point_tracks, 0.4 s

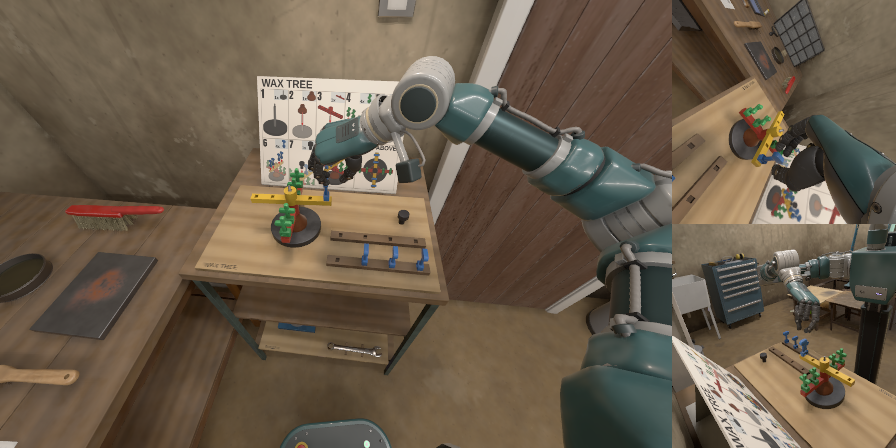R -3 -93 497, -6 33 94, -100 -3 -5, 19, tips 15 30 124, 24 63 125, 7 63 126, -10 40 65, -21 39 58. Camera 1375, 0 -66 -75
0: (337.7, 136.4, 0.384)
1: (343.3, 176.7, 0.498)
2: (323.9, 175.9, 0.496)
3: (0.015, 0.030, 0.124)
4: (0.024, 0.063, 0.125)
5: (0.007, 0.063, 0.126)
6: (-0.010, 0.040, 0.065)
7: (-0.021, 0.039, 0.058)

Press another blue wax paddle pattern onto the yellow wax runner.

0: (366.2, 192.6, 0.387)
1: (367.5, 219.7, 0.501)
2: (347.8, 218.1, 0.501)
3: (0.015, 0.029, 0.124)
4: (0.024, 0.064, 0.126)
5: (0.007, 0.064, 0.125)
6: (-0.010, 0.040, 0.066)
7: (-0.021, 0.039, 0.059)
